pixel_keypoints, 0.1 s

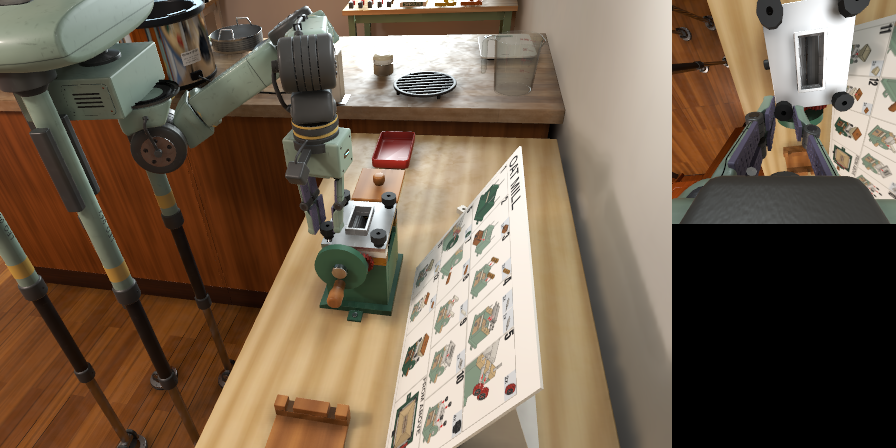R -14 -8 791, 9 79 60, 93 15 -34, 23. Base. Camera 645, -9 -80 -60

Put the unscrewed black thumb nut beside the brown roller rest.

R482389499480489496501491503
